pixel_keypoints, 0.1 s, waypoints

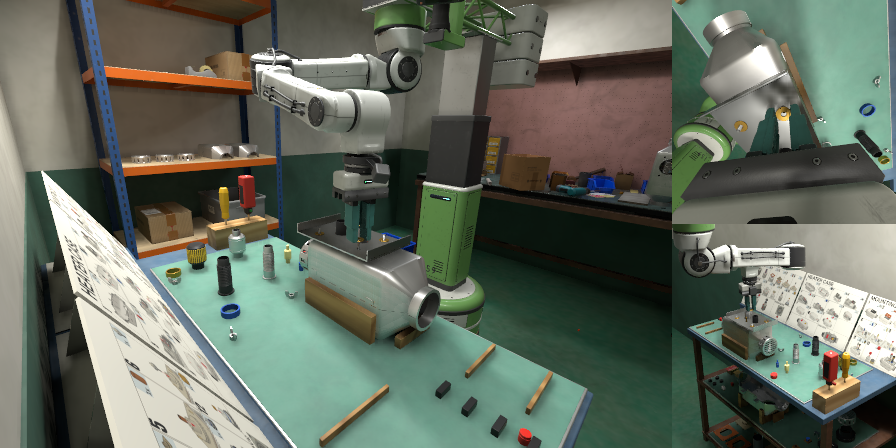R 45 19 629, -2 95 30, -89 12 -44, 20. Base. Camera 407, 2 -95 -30

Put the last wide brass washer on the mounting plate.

R523426504528515502514518506 B500500500
